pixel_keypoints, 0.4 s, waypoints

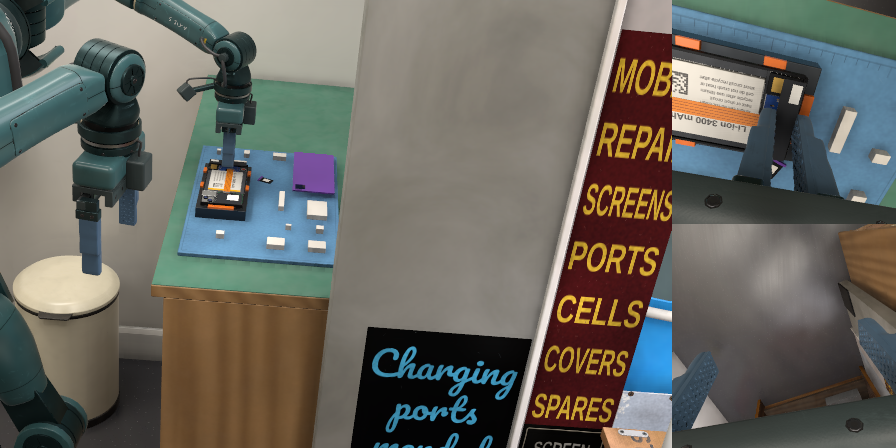R -265 17 1191, -10 87 48, 16 -47 87, 110. L -201 -124 1892, -11 87 49, -1 -49 87, 15. Base. Camera 880, 10 -87 -48

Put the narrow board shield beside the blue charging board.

R275382500 L396314501393395503392411498 B500500500
